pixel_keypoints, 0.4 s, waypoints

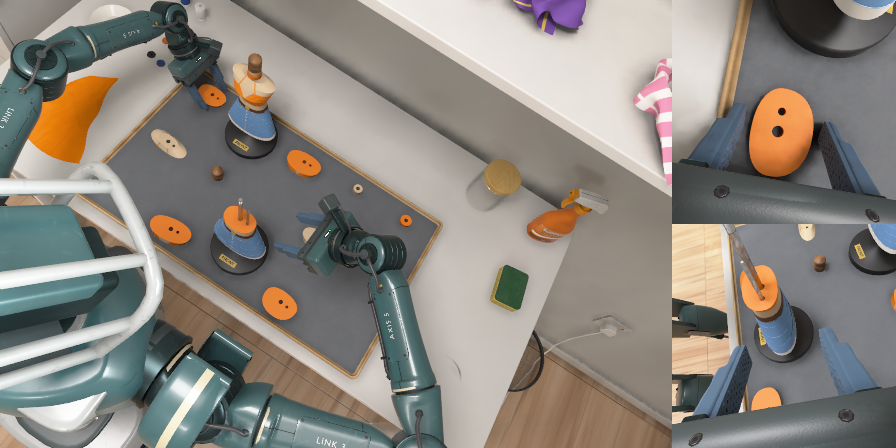R -79 16 903, -72 -15 68, 53 -75 40, 61. L -305 -319 1209, 25 59 77, -54 74 -40, 65. Base. Camera 1074, 18 -36 -92

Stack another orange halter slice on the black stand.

R503529500444537500468487500 L353244500366321501386292499
